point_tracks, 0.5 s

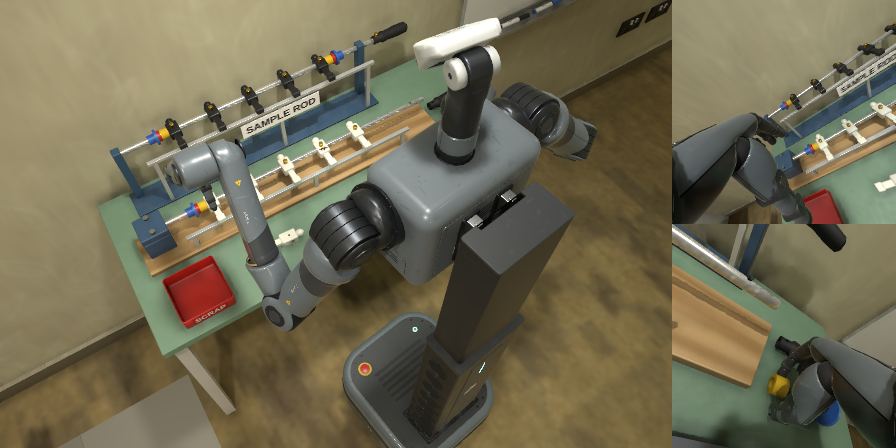R 370 -338 1813, 5 53 85, -31 -80 52, 21, tips 16 20 123, 26 72 125, 6 44 71, -13 41 63. L -308 -80 1268, 4 53 85, 61 65 -44, 96, tips 17 13 122, 29 -106 123, 6 -107 125, -18 -107 121. Base. Camera 1390, -4 -53 -85
0: (454.7, 91.0, 1.711)
1: (452.4, 122.7, 1.802)
2: (447.0, 113.7, 1.823)
3: (0.016, 0.020, 0.123)
4: (0.026, 0.072, 0.125)
5: (0.006, 0.044, 0.071)
6: (-0.013, 0.041, 0.063)
10: (183.8, 153.5, 1.167)
11: (211.5, 203.8, 1.243)
12: (185.4, 171.5, 1.294)
13: (0.017, 0.013, 0.122)
14: (0.029, -0.106, 0.123)
15: (0.006, -0.107, 0.125)
16: (-0.018, -0.107, 0.121)
base: (0.000, 0.000, 0.000)

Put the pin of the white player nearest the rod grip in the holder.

0: (456.8, 81.3, 1.676)
1: (454.3, 114.1, 1.767)
2: (448.8, 105.1, 1.788)
3: (0.016, 0.021, 0.123)
4: (0.026, 0.073, 0.125)
5: (0.006, 0.044, 0.075)
6: (-0.013, 0.040, 0.066)
10: (183.8, 153.5, 1.167)
11: (211.5, 203.8, 1.243)
12: (185.5, 171.5, 1.294)
